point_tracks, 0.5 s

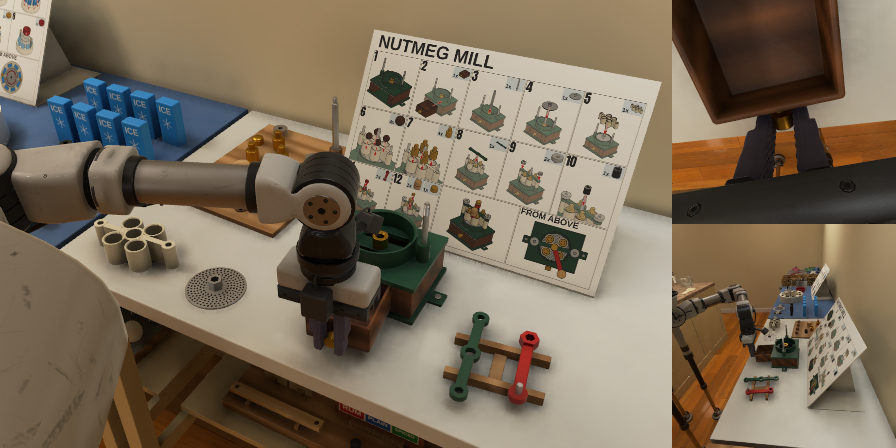R -7 144 823, 2 80 60, 92 22 -32, 16. Base. Camera 645, -1 -80 -60
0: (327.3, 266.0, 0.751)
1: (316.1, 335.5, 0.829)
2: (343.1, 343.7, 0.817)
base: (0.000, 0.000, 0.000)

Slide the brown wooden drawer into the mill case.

0: (341.0, 239.1, 0.795)
1: (334.9, 308.5, 0.871)
2: (348.4, 313.6, 0.863)
